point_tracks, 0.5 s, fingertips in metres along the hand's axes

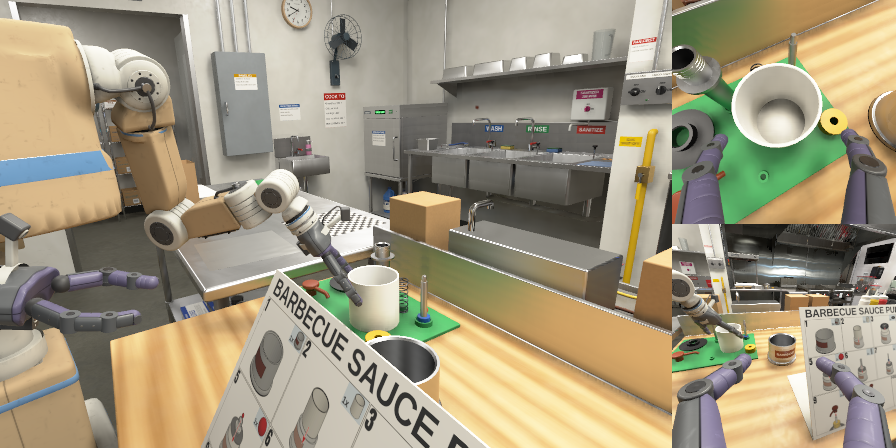R -231 87 454, 96 9 25, 22 26 -94, 75, tips 0 -46 146, 0 45 146. L 31 118 788, 59 76 26, 8 27 -96, 126, tips 0 75 146, 0 -74 147. Camera 436, -5 -96 -28
0: (15.0, 292.6, 0.424)
1: (145.4, 281.3, 0.499)
2: (124.3, 317.1, 0.410)
3 thumb: (0.000, -0.046, 0.146)
4 index: (0.000, 0.045, 0.146)
10: (314.4, 236.6, 0.757)
11: (355.1, 297.7, 0.718)
12: (346.6, 267.6, 0.858)
13 thumb: (0.000, 0.075, 0.146)
14 index: (0.000, -0.074, 0.147)

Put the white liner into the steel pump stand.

0: (15.0, 292.6, 0.424)
1: (145.3, 281.3, 0.499)
2: (124.4, 317.1, 0.410)
10: (324.2, 236.8, 0.760)
11: (368.1, 295.8, 0.723)
12: (355.4, 266.5, 0.863)
